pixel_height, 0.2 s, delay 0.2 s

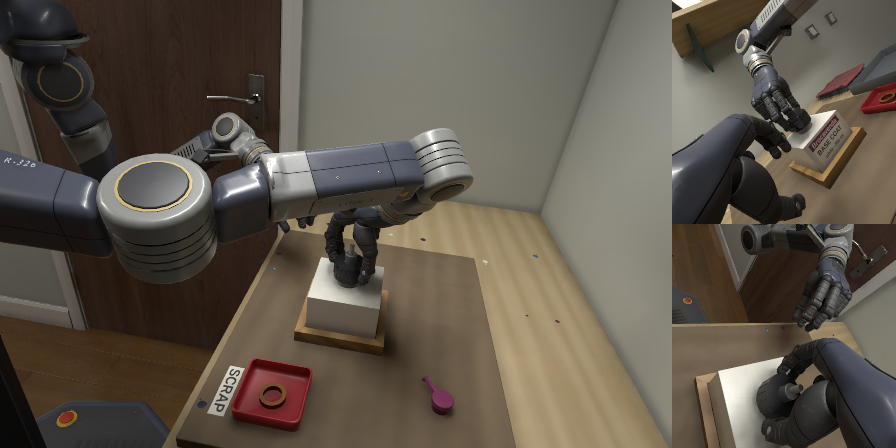R 54 383 547, -1 100 0, -56 -1 83, 54, tips 15 12 124, 24 81 126, 6 81 125, -10 40 66, -21 39 59. L -44 389 677, 41 82 -40, -58 57 58, 51, tips 14 -14 124, 24 -79 125, 6 -79 125, -10 -40 66, -21 -39 59. Base. Camera 514, 4 49 87, 100 -8 0

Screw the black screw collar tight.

R350263132499502499485t500510500i500490500m500490500r500500500l500500500 L294222125500500500501t500500500i500500500m499500501r500500500l500500500 B500500500
